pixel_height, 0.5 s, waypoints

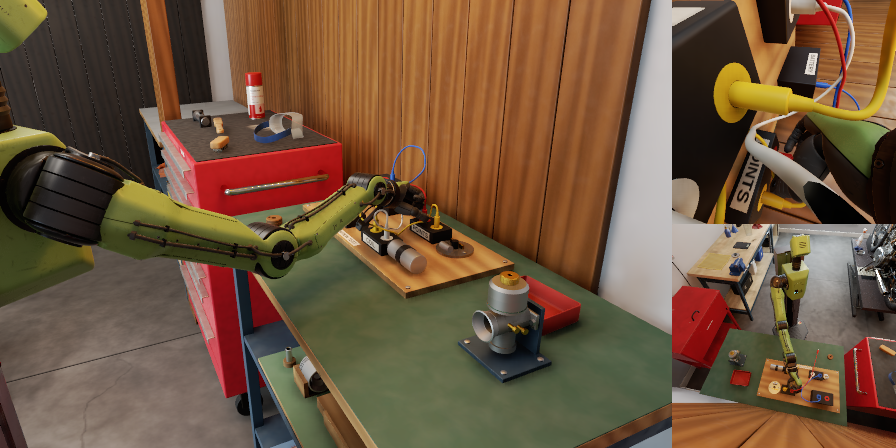R 210 458 1165, 86 51 5, -4 -3 100, 10, tips 19 29 106, 18 64 108, 6 43 74, -10 40 66. Base. Camera 518, -1 38 93, 100 3 0

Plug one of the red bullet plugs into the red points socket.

R410197103494496507501t499499501i500501500m500501499r500500500 B500500500
